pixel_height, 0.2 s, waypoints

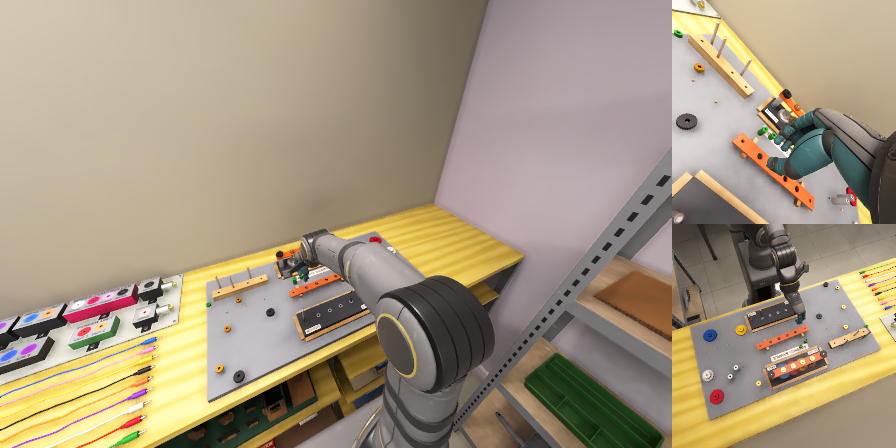R -98 505 482, 0 100 0, -44 0 90, 18, tips 13 24 104, 20 54 105, 5 55 105. Base. Camera 625, 0 55 83, 100 0 0

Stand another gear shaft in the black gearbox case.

R293272116500500500501t500500500i500500500m500500500 B500500500
